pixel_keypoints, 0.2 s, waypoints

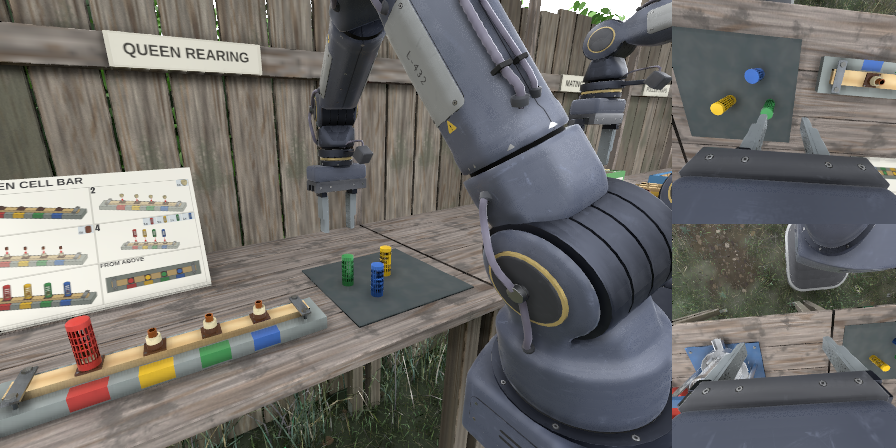R 530 -133 663, 3 96 28, -89 15 -44, 110. L 4 0 650, 2 96 28, -89 15 -44, 47. Base. Camera 339, -3 -96 -28

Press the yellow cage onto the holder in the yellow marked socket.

R760314500764402500731408500 L519409548506496547533489545 B500500500
